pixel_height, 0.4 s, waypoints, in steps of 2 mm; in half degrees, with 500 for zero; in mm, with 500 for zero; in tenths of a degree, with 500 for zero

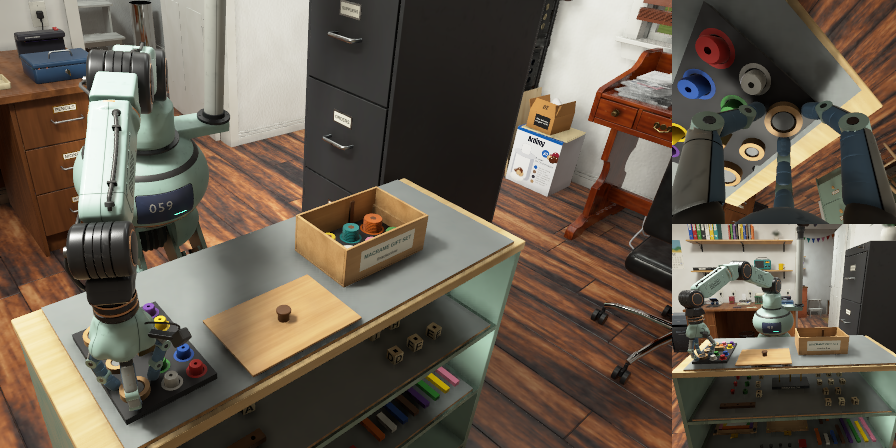R -269 670 598, 3 100 1, -63 2 -78, 47, tips 0 -33 146, 27 16 147, -27 15 146. Base. Camera 1506, 3 52 85, 100 -6 0

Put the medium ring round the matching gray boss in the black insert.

R132377426499500501503t500500500i502501500m497501500 B500499500
